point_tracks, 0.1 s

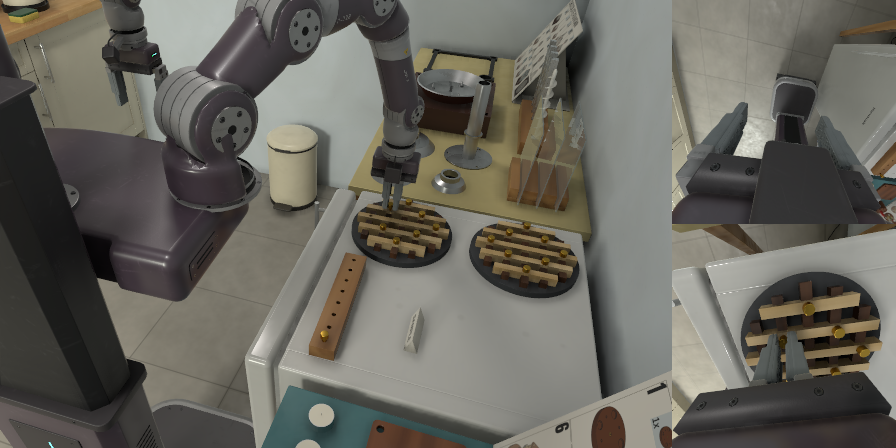R 122 -49 1117, -4 79 62, 97 19 -18, 12. L -410 -260 1075, -3 79 62, 96 19 -19, 94. Base. Camera 704, 3 -79 -62
0: (396.4, 153.9, 1.043)
1: (383.1, 199.7, 1.120)
2: (397.3, 202.3, 1.114)
10: (130.3, 44.2, 1.001)
11: (166.6, 104.7, 1.064)
12: (119.1, 97.0, 1.086)
base: (0.000, 0.000, 0.000)

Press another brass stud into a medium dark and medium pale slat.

0: (395.7, 158.8, 1.050)
1: (385.2, 204.5, 1.126)
2: (394.1, 206.1, 1.122)
10: (130.1, 44.2, 1.000)
11: (166.5, 104.7, 1.063)
12: (118.9, 97.0, 1.086)
